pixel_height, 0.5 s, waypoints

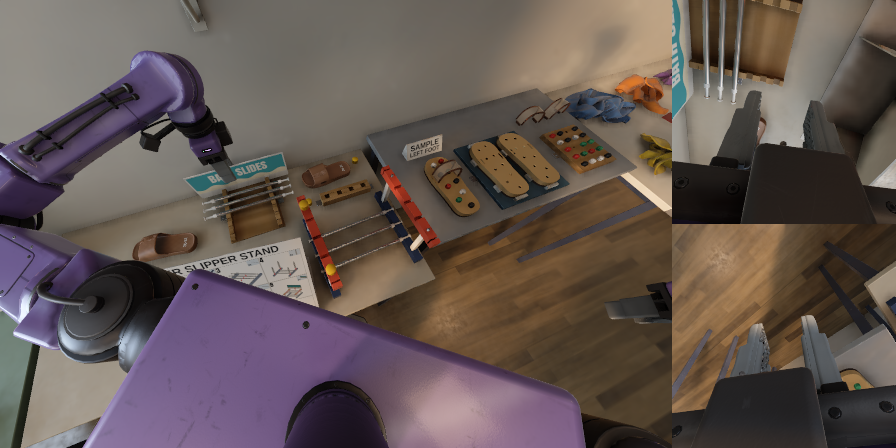R 513 419 40, 0 100 0, -99 0 16, 31. L -266 426 364, 0 100 0, 39 0 -92, 40. Base. Head 17 63. Camera 750, 0 89 45, 100 0 0

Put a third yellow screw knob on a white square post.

R628311332 L226169324500500500500 B500500520 E499500
